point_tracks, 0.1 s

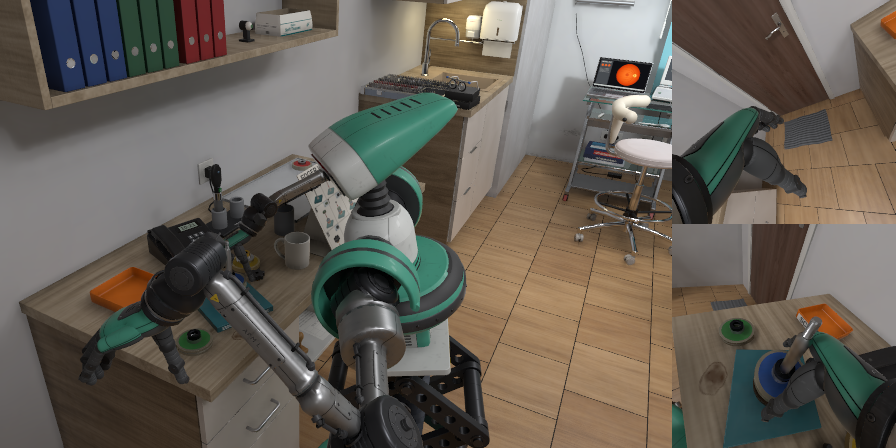R -288 151 1484, 4 99 13, -98 7 -19, 96, tips 15 -12 123, 24 106 124, 6 106 125, -10 40 66, -21 39 60. L -272 206 765, -3 89 46, 99 9 -12, 96, tips 15 12 123, 21 -106 124, 4 -106 125, -13 -107 122, -28 -104 102. Base. Camera 914, 3 -89 -46
0: (226.0, 234.8, 1.469)
1: (250.4, 276.6, 1.495)
2: (207.1, 280.2, 1.473)
3: (0.015, -0.012, 0.123)
4: (0.024, 0.106, 0.124)
5: (0.006, 0.106, 0.125)
6: (-0.010, 0.040, 0.066)
7: (-0.021, 0.039, 0.060)
10: (128.3, 299.2, 0.710)
11: (180.2, 375.0, 0.758)
12: (102.0, 364.6, 0.772)
13: (0.015, 0.012, 0.123)
14: (0.021, -0.106, 0.124)
15: (0.004, -0.106, 0.125)
16: (-0.013, -0.107, 0.122)
17: (-0.028, -0.104, 0.102)
base: (0.000, 0.000, 0.000)

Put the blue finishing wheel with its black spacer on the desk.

0: (226.0, 235.6, 1.470)
1: (250.3, 277.4, 1.497)
2: (207.0, 281.0, 1.474)
3: (0.015, -0.013, 0.123)
10: (128.3, 299.4, 0.710)
11: (180.2, 375.2, 0.758)
12: (102.0, 364.7, 0.772)
